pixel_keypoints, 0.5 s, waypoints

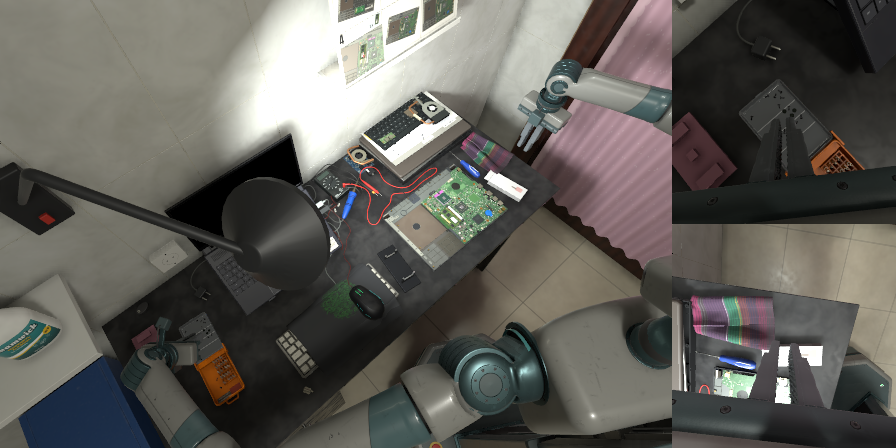R 590 -249 1213, 5 47 88, 64 66 -39, 13. L -392 319 1085, 7 3 100, 100 -5 -6, 7. Base. Camera 1131, -5 -47 -88

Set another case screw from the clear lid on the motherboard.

R702339500682375500691385500 L342712517368672510355672511 B500500500
